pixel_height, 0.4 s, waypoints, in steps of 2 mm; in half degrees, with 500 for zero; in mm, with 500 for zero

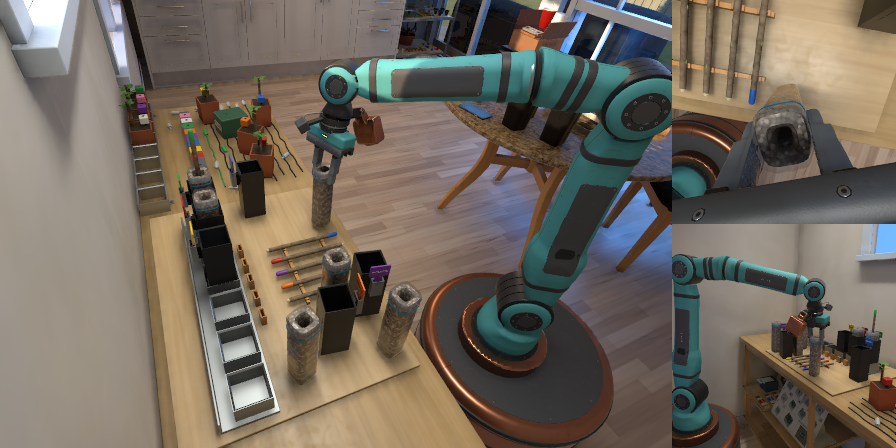R 12 544 778, -11 98 -13, -73 1 68, 42. Camera 1490, 5 67 74, 100 -8 0

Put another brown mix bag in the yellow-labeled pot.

R315153508500505500498
